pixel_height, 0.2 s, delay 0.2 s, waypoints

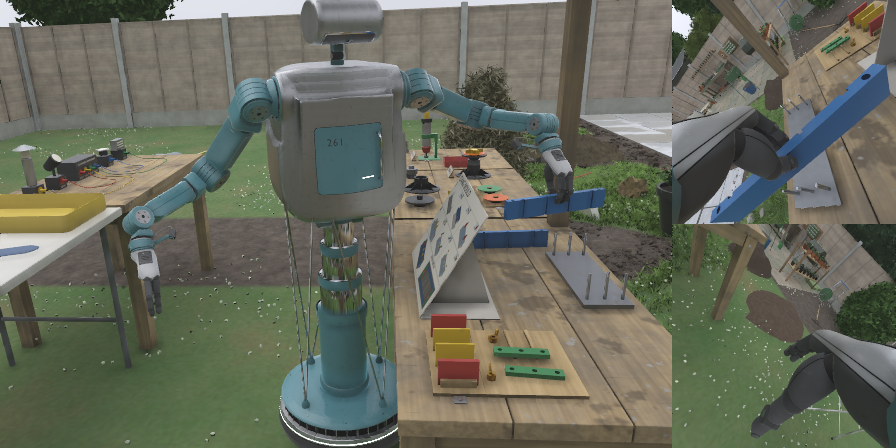R -509 648 1313, 0 100 0, 32 0 -95, 96, tips 15 -12 123, 21 106 124, 4 106 125. L 613 463 1503, 1 100 0, -28 0 96, 9, tips 16 -36 124, 21 -60 125, 5 -61 125. Base. Camera 655, -1 32 95, 100 4 0

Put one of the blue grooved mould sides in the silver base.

R154300007 L559199194499466499491t504463480i499525488m500516492 B500499500
